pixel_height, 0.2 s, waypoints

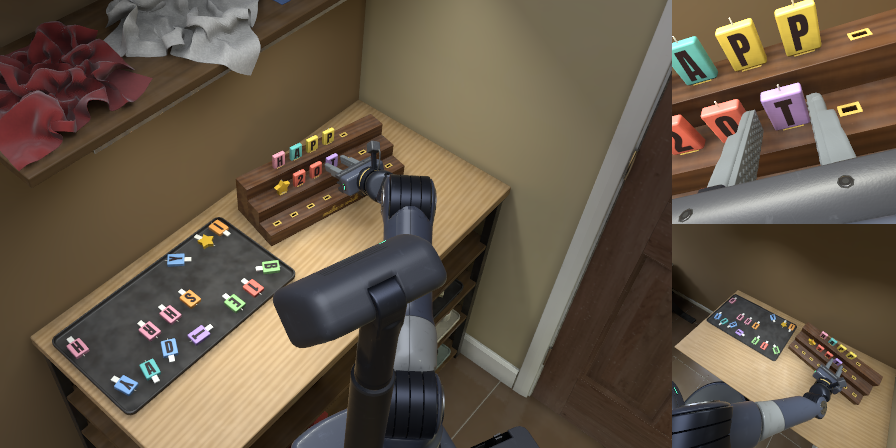R 52 1350 1410, -57 34 75, 79 -1 61, 37. Base. Camera 1461, 3 74 67, 100 -4 0

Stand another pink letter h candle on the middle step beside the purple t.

R333167118503489483500
